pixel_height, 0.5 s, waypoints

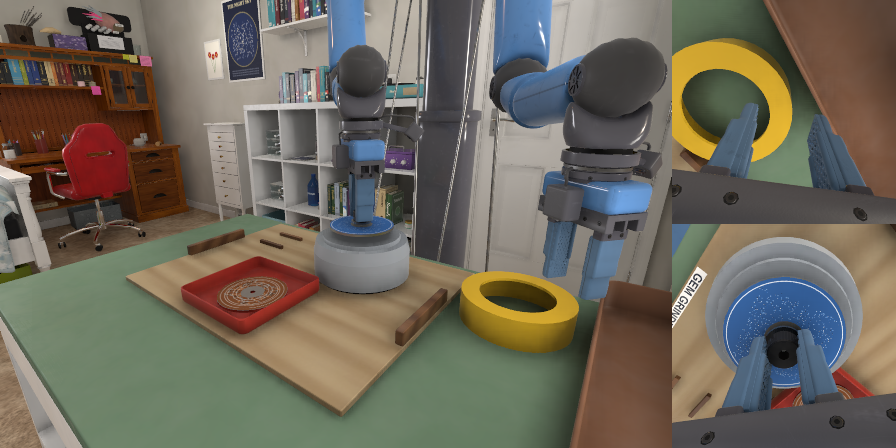R 40 169 594, 0 100 0, 22 0 -97, 26. L 284 200 392, -1 100 0, 19 0 -98, 46. Base. Camera 295, -1 31 95, 100 2 0

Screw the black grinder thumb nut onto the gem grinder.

R360212123500627500475 L572276095 B500500500
